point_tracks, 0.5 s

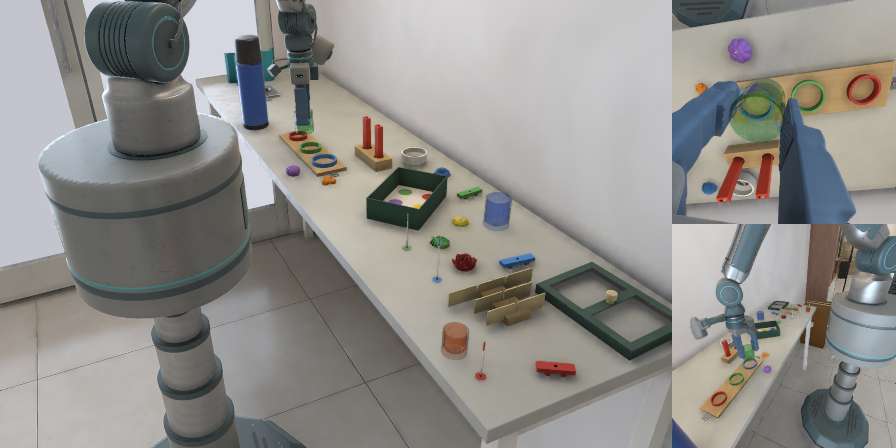R -85 -290 1591, 4 86 51, 1 -51 86, 47. Base. Camera 685, -4 -86 -51
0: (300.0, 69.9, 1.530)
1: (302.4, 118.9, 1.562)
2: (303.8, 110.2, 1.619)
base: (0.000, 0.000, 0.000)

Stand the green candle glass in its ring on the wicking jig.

0: (299.4, 73.1, 1.587)
1: (305.8, 119.5, 1.624)
2: (299.3, 112.4, 1.673)
